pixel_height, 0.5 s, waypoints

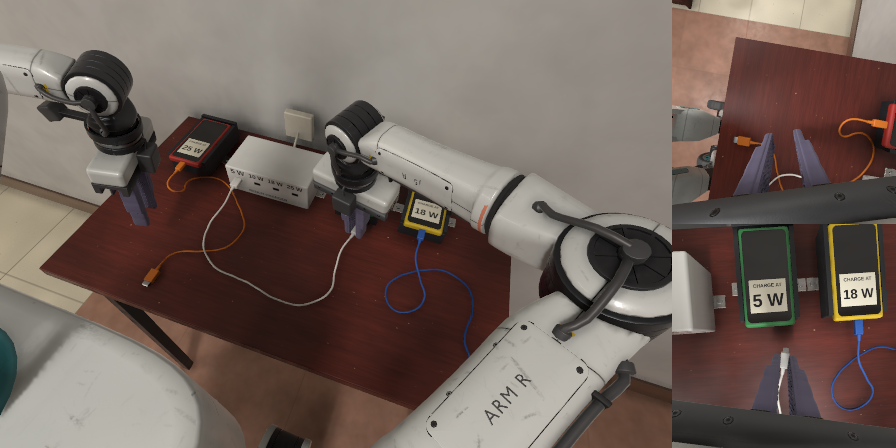R 58 539 399, 9 98 15, 86 0 -52, 12. L -328 513 407, -17 99 1, 0 -1 100, 30. Base. Camera 605, 3 80 60, 100 -4 0

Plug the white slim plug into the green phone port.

R350222063501487500488 L137235088499433500500 B500500500
